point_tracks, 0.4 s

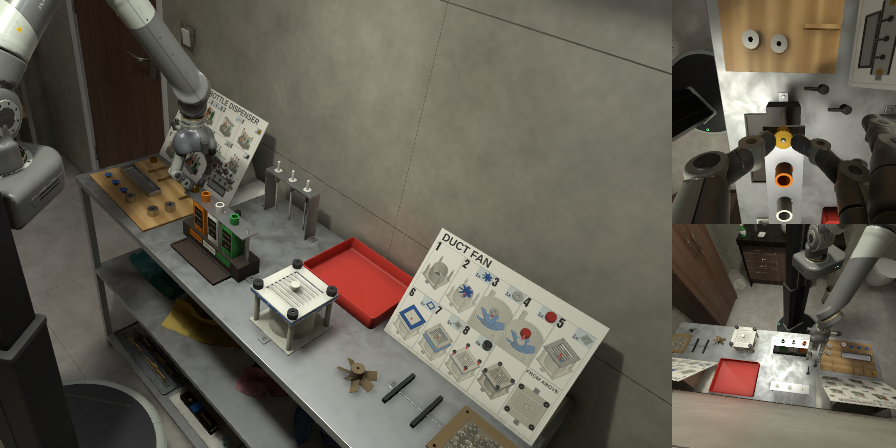R -396 -117 1482, -13 81 58, 75 -30 59, 17, tips 0 -22 175, 30 98 175, 0 18 177, -30 96 175. Base. Camera 978, 13 -81 -57
0: (192.8, 143.0, 1.413)
1: (188.0, 182.9, 1.471)
2: (199.8, 179.6, 1.493)
3: (0.000, -0.022, 0.175)
4: (0.030, 0.098, 0.175)
5: (0.000, 0.018, 0.177)
6: (-0.030, 0.096, 0.175)
base: (0.000, 0.000, 0.000)

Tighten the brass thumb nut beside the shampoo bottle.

0: (192.9, 143.4, 1.413)
1: (190.1, 180.9, 1.483)
2: (198.0, 182.3, 1.482)
3: (0.000, -0.017, 0.174)
4: (0.030, 0.108, 0.169)
5: (0.000, 0.014, 0.176)
6: (-0.030, 0.107, 0.170)
